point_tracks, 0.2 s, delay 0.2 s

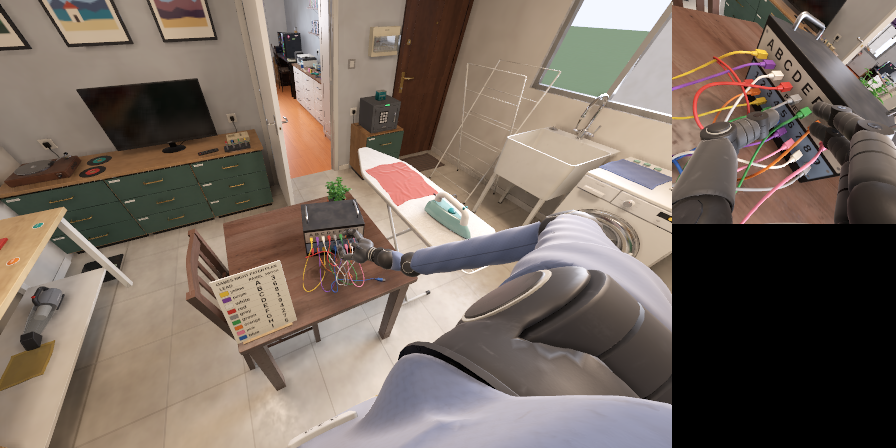R 33 96 1113, -63 -15 76, 48 -85 22, 42, tips 0 -18 176, 15 47 178, -15 47 178. Base. Camera 1738, 0 -72 -69
0: (360.0, 249.4, 1.021)
1: (338.9, 249.2, 1.106)
2: (345.1, 237.6, 1.120)
3: (0.000, -0.018, 0.176)
4: (0.015, 0.047, 0.178)
5: (-0.015, 0.047, 0.178)
base: (0.000, 0.000, 0.000)

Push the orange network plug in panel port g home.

0: (361.6, 250.4, 1.013)
1: (339.9, 250.6, 1.097)
2: (346.4, 238.2, 1.112)
3: (0.000, -0.018, 0.177)
5: (-0.015, 0.051, 0.178)
